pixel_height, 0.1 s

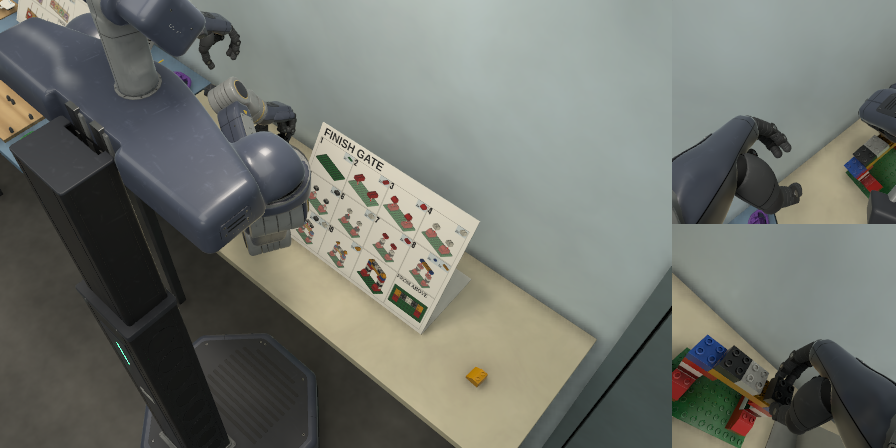R -145 1175 1137, 13 99 -10, 63 0 78, 26, tips 14 26 124, 23 66 125, 6 67 124, -10 43 56, -22 42 51. L -273 1018 1245, 0 100 0, -74 0 -67, 41, tips 15 -19 124, 24 -75 125, 6 -75 125, -10 -40 66, -21 -39 60. Base. Camera 1328, 0 80 60, 100 1 0

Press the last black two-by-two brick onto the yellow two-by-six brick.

R278139151501500501485t503531489i498483494m500486494r500499500l501500500 L220057310500500500500t500501500i500500500m500500500l500500499 B500500500
